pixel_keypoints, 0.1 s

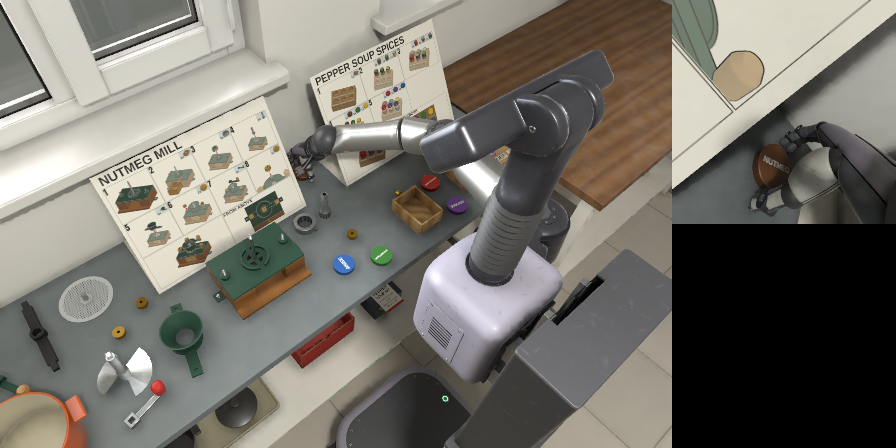R -92 -146 1379, 0 61 79, -63 -62 47, 67, tips 13 0 105, 20 79 105, 5 79 105, -8 34 55. Base. Camera 1019, 0 -61 -79

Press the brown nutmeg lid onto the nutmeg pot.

R463370500473430503458409496t500510500i500488500m500488500r500500500 B500500500
